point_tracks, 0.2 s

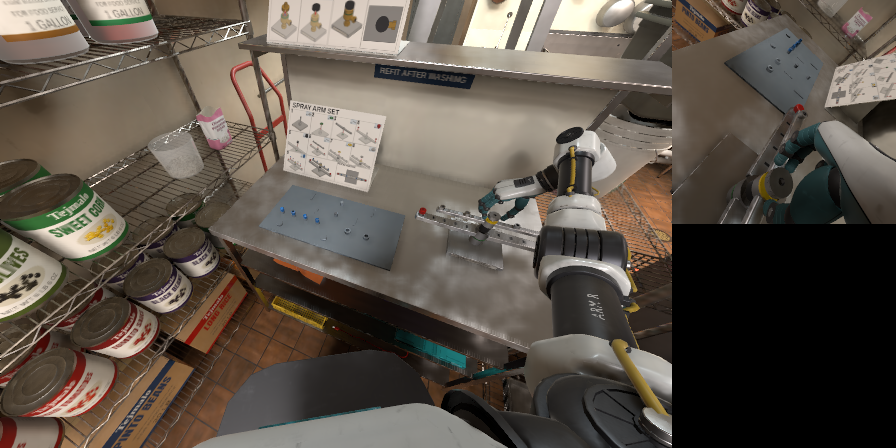R 482 -27 680, 1 65 76, -95 -23 21, 37, tips 15 21 125, 24 73 125, 7 73 125, -10 40 66, -22 39 60. Base. Camera 1524, 0 -65 -76
0: (518.0, 183.2, 0.589)
1: (504.2, 216.4, 0.674)
2: (483.5, 212.1, 0.686)
3: (0.015, 0.021, 0.125)
4: (0.024, 0.073, 0.125)
5: (0.007, 0.073, 0.125)
6: (-0.010, 0.040, 0.066)
7: (-0.022, 0.039, 0.060)
base: (0.000, 0.000, 0.000)

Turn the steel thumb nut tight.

0: (518.2, 183.2, 0.589)
1: (503.9, 216.4, 0.674)
2: (484.2, 212.2, 0.686)
3: (0.015, 0.024, 0.125)
4: (0.024, 0.071, 0.125)
5: (0.007, 0.070, 0.125)
